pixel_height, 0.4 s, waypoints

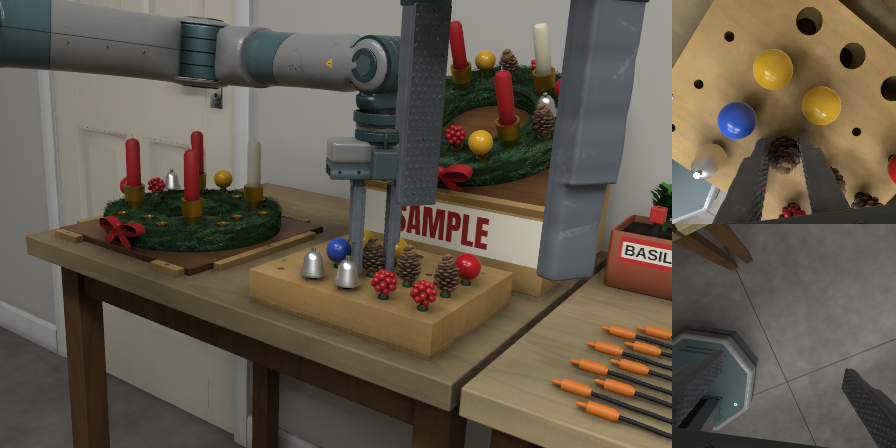R 80 90 361, 0 100 0, 38 0 -92, 128. L 60 294 881, 0 100 0, 99 0 15, 31. Base. Camera 358, 1 26 96, 100 -4 0

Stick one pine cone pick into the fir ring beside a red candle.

R479212268500500500500 L372248084500502500490 B500501500
